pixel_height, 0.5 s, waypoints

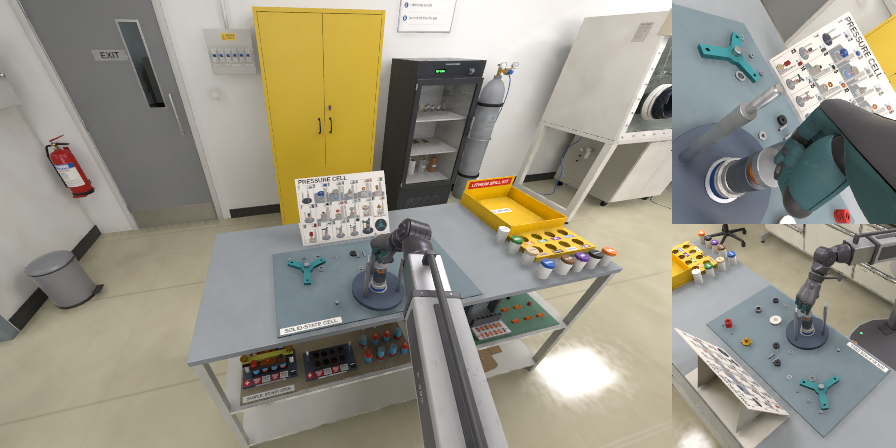R 154 610 657, 12 99 11, -59 -2 81, 0, tips 22 45 80, 17 52 120, 6 36 87, -8 32 78, -19 32 71. Base. Camera 757, 0 57 82, 100 0 0

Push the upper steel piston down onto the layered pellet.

R382256170500500500500t500500500i500499501m500500500r500500500l500500500 B500500500
